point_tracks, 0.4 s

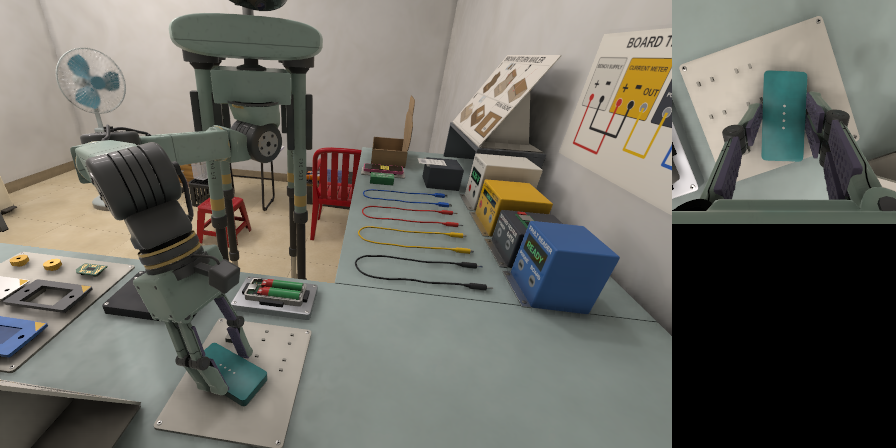R -142 177 417, 29 91 29, -44 40 -80, 46. Base. Camera 1241, 5 -88 -47
0: (185.4, 280.2, 0.382)
1: (242.2, 342.0, 0.443)
2: (205.4, 380.1, 0.390)
base: (0.000, 0.000, 0.000)

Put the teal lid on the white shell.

0: (202.4, 233.2, 0.402)
1: (253.0, 297.7, 0.465)
2: (227.7, 325.4, 0.417)
